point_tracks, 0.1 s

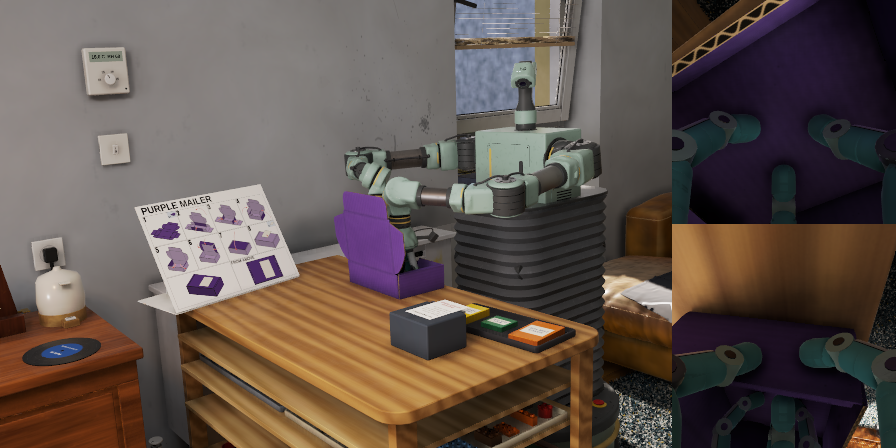R 125 99 2071, 3 99 -16, 100 -2 4, 36, tips 0 -26 142, 22 8 142, -26 14 143. L 179 153 1958, 6 98 19, 55 13 -82, 39, tips 0 28 146, 24 -14 146, -23 -14 146. Base. Camera 1312, -6 -98 -20
0: (377.0, 216.2, 2.090)
1: (368.7, 257.6, 2.070)
2: (388.3, 257.2, 2.072)
3: (0.000, -0.026, 0.142)
4: (0.022, 0.008, 0.142)
5: (-0.026, 0.014, 0.143)
10: (399.3, 236.1, 1.935)
11: (407.9, 281.4, 1.934)
12: (394.4, 277.1, 1.982)
13: (0.000, 0.028, 0.146)
14: (0.024, -0.014, 0.146)
15: (-0.023, -0.014, 0.146)
base: (0.000, 0.000, 0.000)

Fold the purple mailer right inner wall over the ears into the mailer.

0: (382.7, 218.8, 2.080)
1: (368.8, 259.5, 2.070)
2: (391.0, 261.2, 2.074)
3: (0.000, -0.039, 0.147)
4: (0.034, 0.019, 0.147)
5: (-0.032, 0.019, 0.147)
10: (399.5, 242.5, 1.938)
11: (409.7, 288.1, 1.933)
12: (393.3, 282.7, 1.991)
13: (0.000, 0.029, 0.148)
14: (0.029, -0.020, 0.149)
15: (-0.032, -0.018, 0.149)
